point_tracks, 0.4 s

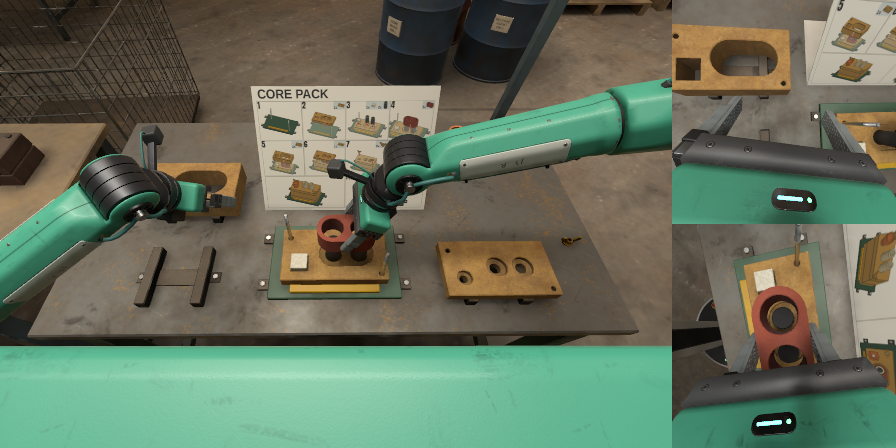R 22 15 626, -41 50 76, -1 -84 55, 63. L -271 -53 624, 10 -3 99, 99 14 -9, 110. Base. Head 0 57. Camera 669, 0 -54 -84
0: (376.3, 197.0, 0.534)
1: (346.5, 248.2, 0.603)
2: (345.4, 213.5, 0.648)
10: (163.2, 192.7, 0.504)
11: (232.4, 201.2, 0.618)
12: (171.9, 192.7, 0.630)
base: (0.000, 0.000, 0.000)
head: (0.000, 0.995)

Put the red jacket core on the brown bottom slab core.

0: (376.5, 200.2, 0.540)
1: (346.8, 248.3, 0.611)
2: (345.9, 217.8, 0.651)
10: (163.4, 192.7, 0.504)
11: (232.5, 201.2, 0.617)
12: (172.0, 192.6, 0.629)
head: (0.000, 0.993)
